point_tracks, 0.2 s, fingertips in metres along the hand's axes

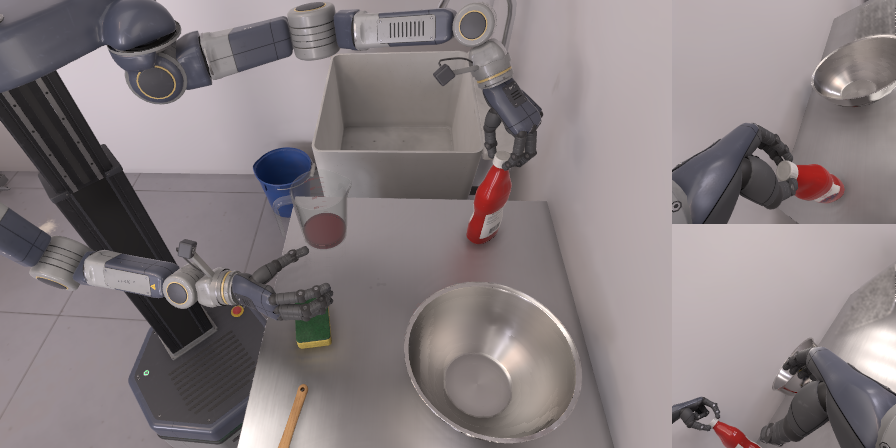R -40 79 761, 89 -42 16, 40 58 -71, 84, tips 15 -2 124, 20 96 126, 4 97 125, -12 97 121, -28 97 106. L 305 -122 828, 8 66 74, -62 -55 56, 22, tips 15 -27 124, 23 -62 125, 5 -64 126, -10 -43 56, -22 -42 50. Camera 793, -8 -66 -75
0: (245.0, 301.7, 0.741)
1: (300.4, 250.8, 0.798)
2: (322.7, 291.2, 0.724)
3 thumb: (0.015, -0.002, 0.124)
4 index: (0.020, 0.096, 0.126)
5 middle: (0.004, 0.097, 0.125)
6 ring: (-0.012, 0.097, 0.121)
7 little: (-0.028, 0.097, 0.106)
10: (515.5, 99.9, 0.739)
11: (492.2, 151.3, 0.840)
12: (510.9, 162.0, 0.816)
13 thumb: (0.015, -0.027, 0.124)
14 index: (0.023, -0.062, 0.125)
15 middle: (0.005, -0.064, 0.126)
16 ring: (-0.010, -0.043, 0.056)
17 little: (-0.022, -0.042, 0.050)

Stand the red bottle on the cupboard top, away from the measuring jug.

0: (244.9, 301.6, 0.742)
1: (300.2, 250.5, 0.798)
2: (322.7, 291.1, 0.724)
3 thumb: (0.015, -0.003, 0.125)
5 middle: (0.005, 0.097, 0.125)
7 little: (-0.028, 0.098, 0.106)
10: (514.6, 102.1, 0.742)
11: (494.8, 154.8, 0.839)
12: (507.0, 161.7, 0.824)
13 thumb: (0.016, -0.052, 0.115)
14 index: (0.022, -0.051, 0.122)
15 middle: (0.005, -0.049, 0.120)
16 ring: (-0.011, -0.042, 0.056)
17 little: (-0.022, -0.042, 0.051)
